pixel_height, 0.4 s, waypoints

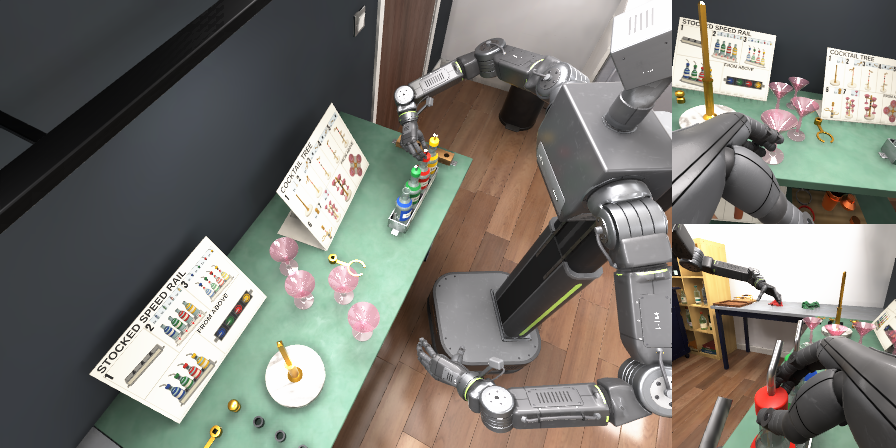R 264 1002 918, 54 71 -45, -46 -20 -86, 21, tips 18 21 104, 22 54 105, 8 56 106, -8 36 47, -19 35 42. L 235 1004 285, 13 64 76, 98 0 -17, 81, tips 13 11 103, 17 -89 104, 3 -90 105, -10 -90 102, -24 -88 86. Base. Camera 1205, -2 84 54, 100 3 0

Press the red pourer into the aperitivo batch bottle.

R423154200500500500485t499517494i498492498m498490497r500500500l501499501 L440345202500500500500t500500500i500500500m500500500r500500500l500500500 B500500500
